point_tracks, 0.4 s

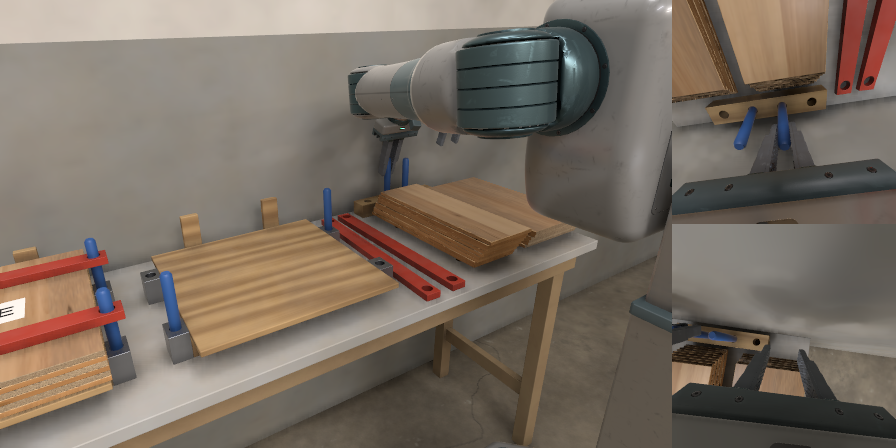R 351 -264 1456, -14 77 62, 86 -22 46, 50. L 151 -163 1398, -14 77 62, -86 22 -47, 19. Base. Camera 524, -2 -92 -39
0: (458.5, 103.2, 1.381)
1: (438.4, 140.3, 1.439)
2: (455.1, 137.3, 1.472)
10: (393.9, 133.5, 1.324)
11: (379.9, 170.1, 1.389)
12: (390.4, 167.9, 1.407)
base: (0.000, 0.000, 0.000)

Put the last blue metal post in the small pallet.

0: (452.1, 103.7, 1.370)
1: (432.2, 141.0, 1.429)
2: (449.2, 138.0, 1.461)
10: (381.0, 118.6, 1.269)
11: (368.8, 157.2, 1.336)
12: (374.0, 155.9, 1.347)
